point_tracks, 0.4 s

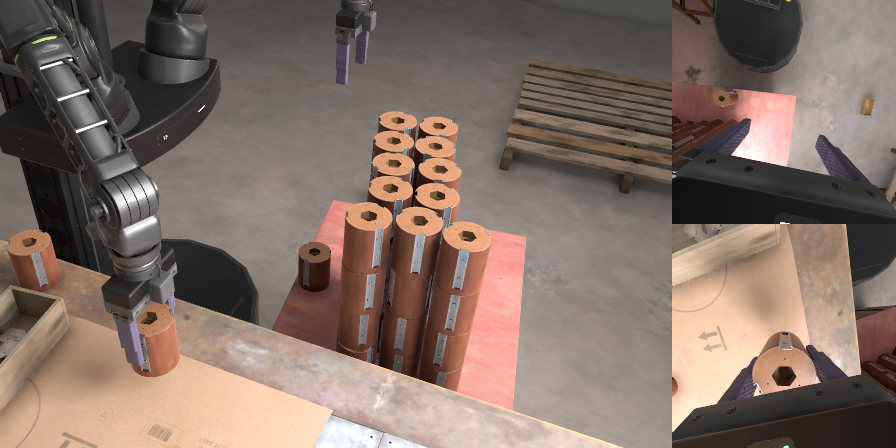R -282 173 1047, -4 79 62, 37 -56 74, 75. L 36 -359 1577, -4 79 61, 37 -56 74, 110. Camera 1101, 4 -79 -61
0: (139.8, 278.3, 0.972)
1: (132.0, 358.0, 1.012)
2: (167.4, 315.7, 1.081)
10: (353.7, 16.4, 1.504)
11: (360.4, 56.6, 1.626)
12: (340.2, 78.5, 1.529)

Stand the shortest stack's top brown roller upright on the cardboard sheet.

0: (133.2, 310.7, 0.984)
1: (127.6, 386.2, 1.026)
2: (159.4, 347.2, 1.089)
10: (353.7, 16.5, 1.504)
11: (360.4, 56.7, 1.626)
12: (340.2, 78.5, 1.529)
